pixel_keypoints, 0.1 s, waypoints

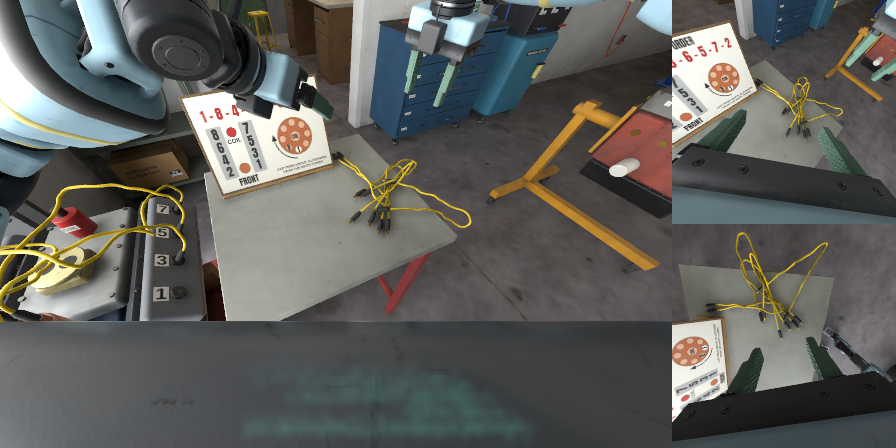R 177 -263 446, 1 54 84, 68 61 -40, 60. L -63 -205 381, 38 -14 91, 87 39 -30, 100. Base. Head 0 52. Camera 1416, 0 -62 -79

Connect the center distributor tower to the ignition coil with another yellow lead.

R609201534569303526601326528 L410268501493331503435308500 B500500500 E502501
